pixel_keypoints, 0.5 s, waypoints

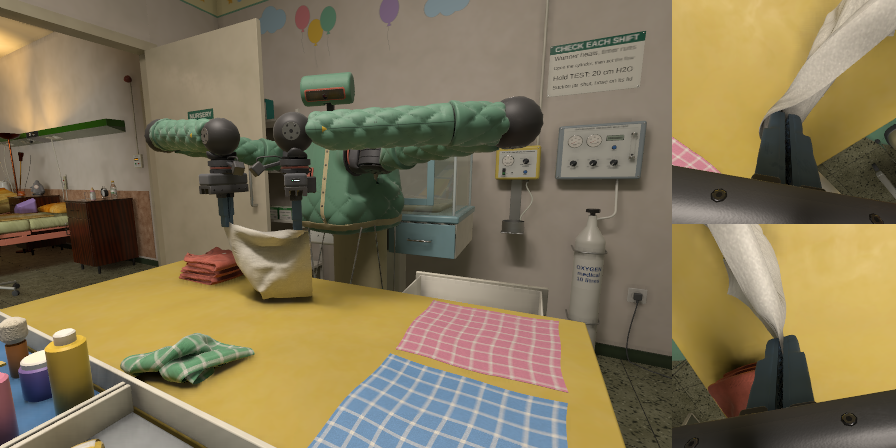R -273 -5 853, 2 99 16, -58 14 -80, 2. L -88 7 776, 3 99 15, -12 -15 98, 2. Base. Camera 1143, -2 -99 -16

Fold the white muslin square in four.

R407394542411463537407463544 L475389526477466521476467530 B500500500
